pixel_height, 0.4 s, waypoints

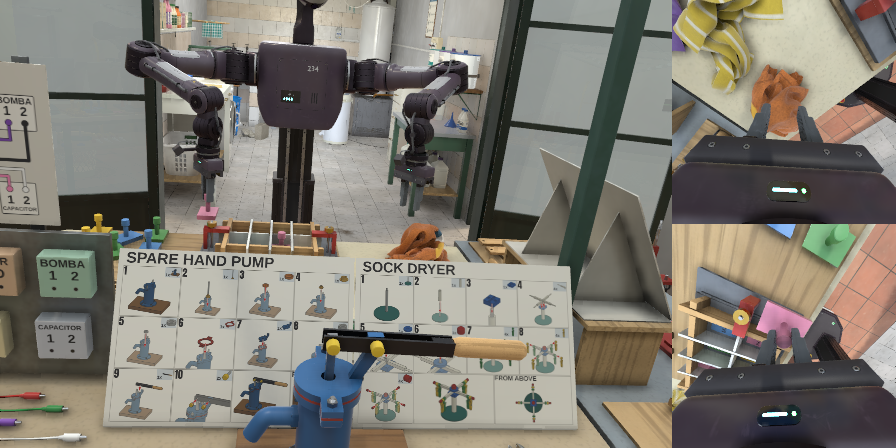R -340 503 1552, 0 100 0, -58 0 82, 21. L 256 468 1524, 0 100 0, -70 0 71, 38. Base. Camera 664, 3 34 94, 100 -8 0

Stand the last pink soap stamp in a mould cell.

R237179222501500500479 L409203195500500500500 B500500500
